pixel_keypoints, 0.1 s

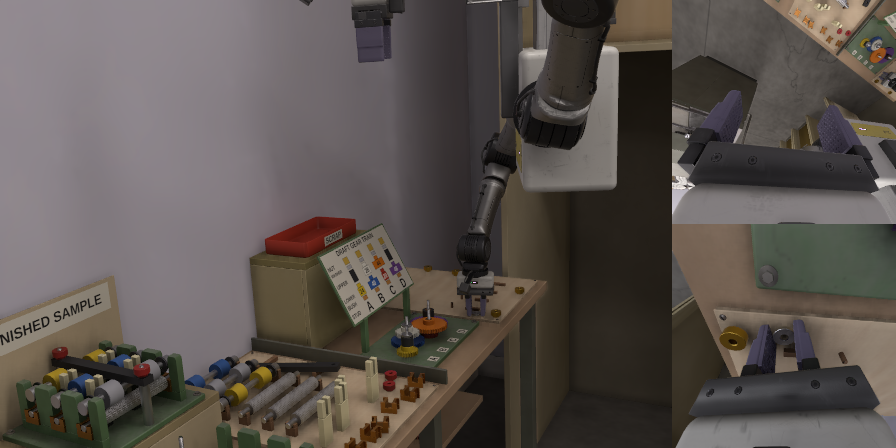R 381 233 2090, 7 97 23, -96 1 26, 24. L 61 -266 1196, 7 97 24, 17 -24 95, 94. Base. Camera 756, -7 -97 -23

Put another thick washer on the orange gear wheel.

R636561499641625500634624497
